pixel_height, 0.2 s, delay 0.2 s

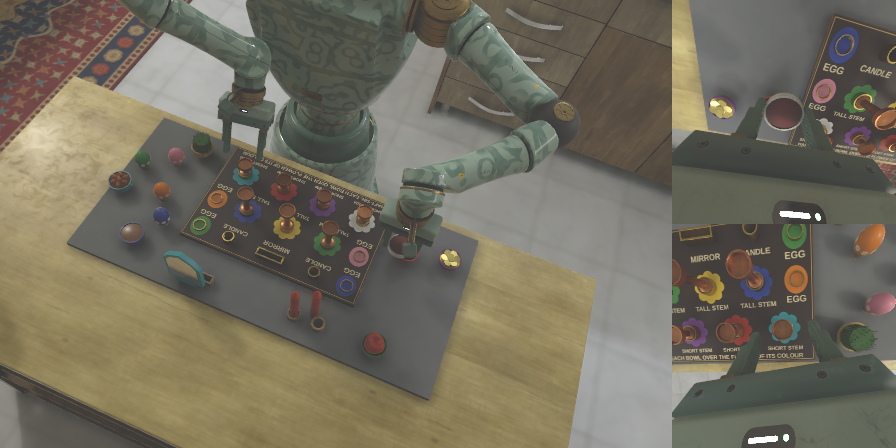R -112 992 771, -9 92 -39, -97 0 23, 64. L 227 989 547, 0 100 -1, -92 1 38, 50. Base. Camera 1096, 8 86 51, 100 -9 0

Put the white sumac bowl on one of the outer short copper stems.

R214135104530512492500 L378213116501500500498 B500500500
